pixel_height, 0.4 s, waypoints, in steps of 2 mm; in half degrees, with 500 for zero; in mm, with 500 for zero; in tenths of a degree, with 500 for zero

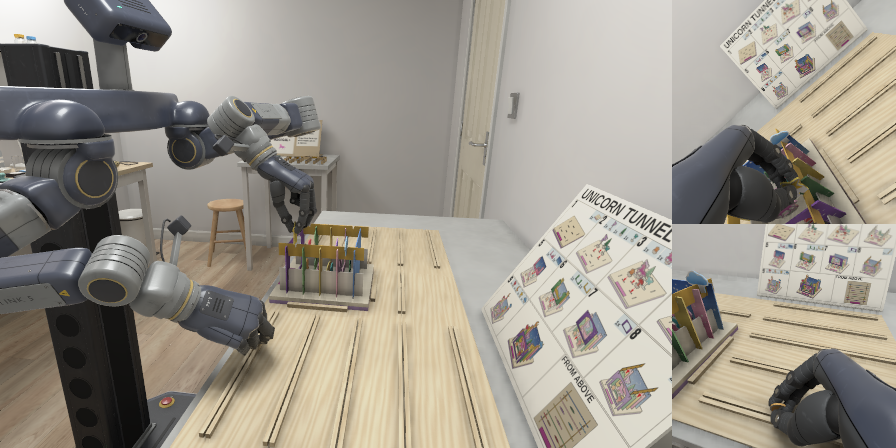R -128 359 566, 14 82 56, 98 -5 -18, 0, tips 15 39 124, 24 52 125, 6 52 125, -10 43 56, -22 42 51. L -77 234 747, 7 100 0, -98 7 20, 0, tips 14 -40 124, 23 -53 125, 7 -52 125, -10 -43 55, -22 -42 50. Base. Camera 1197, 0 29 96, 100 -1 0

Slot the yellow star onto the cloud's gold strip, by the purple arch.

R253332419t501510497i499495498m500495497r500499501l500500500 L295228479500500500501t499489496i500503499m499506497r500500500l500500500
